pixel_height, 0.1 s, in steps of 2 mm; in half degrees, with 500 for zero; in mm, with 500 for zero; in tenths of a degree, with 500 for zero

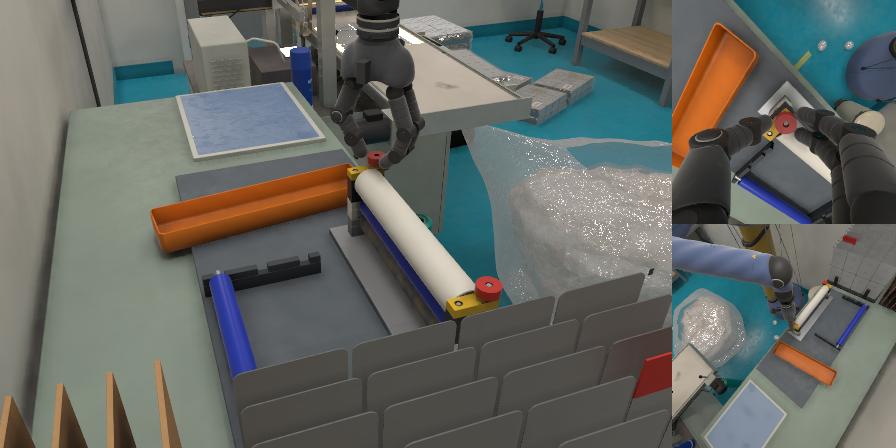R 54 410 848, 0 100 0, 86 0 -51, 30, tips 0 -27 176, 15 26 178, -15 26 178. Base. Camera 1442, -1 54 84, 100 2 0

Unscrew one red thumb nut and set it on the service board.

R375149515500549500501t500500500i500500500m500500500 B500500500
